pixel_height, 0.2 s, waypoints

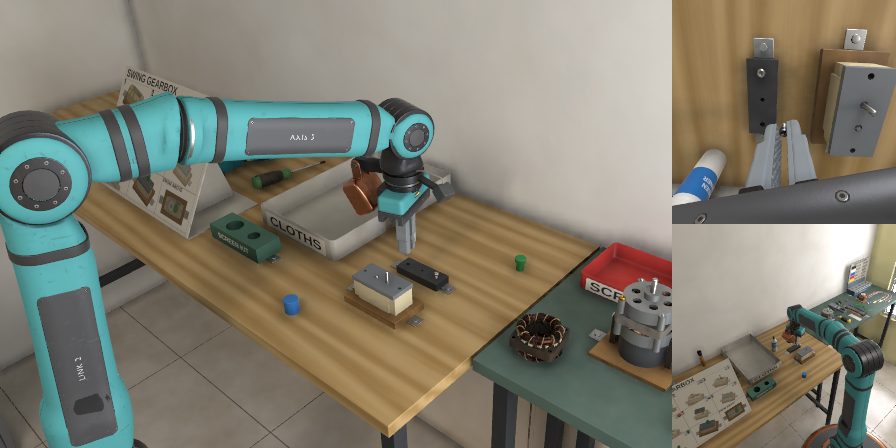R 64 677 1027, 0 100 0, -51 0 -86, 8. Camera 762, -5 52 85, 100 9 0

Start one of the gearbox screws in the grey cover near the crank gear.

R370246101500425500493
